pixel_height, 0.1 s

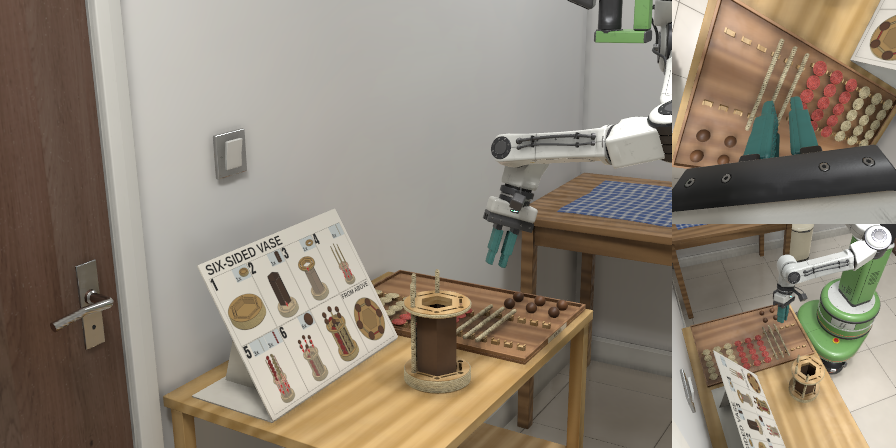R 311 612 1790, -29 95 -14, -95 -30 -1, 17. Base. Camera 774, -1 28 96, 100 3 0

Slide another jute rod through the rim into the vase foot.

R502262147485511497500 B500500500
